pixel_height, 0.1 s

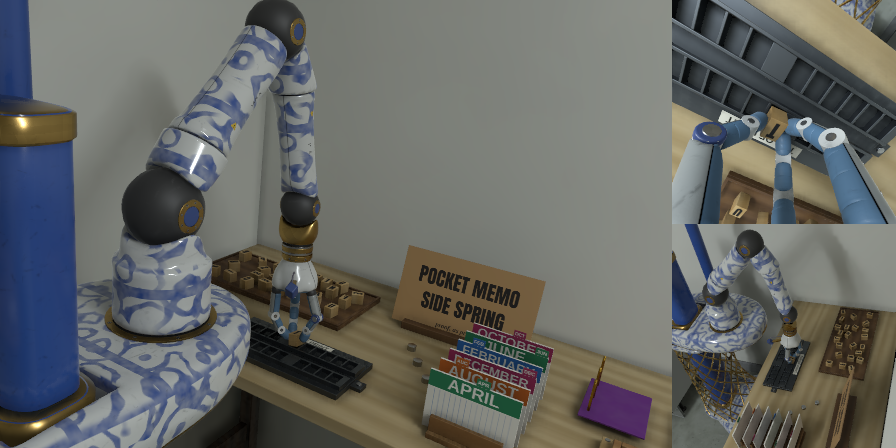R -29 568 1076, 2 100 -8, -85 6 52, 16, tips 0 -28 147, 9 4 147, -9 4 147. Base. Camera 611, 3 30 95, 99 -10 0

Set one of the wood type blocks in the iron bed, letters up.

R291331041508500504485t500508497i500496499m500496499 B500500500
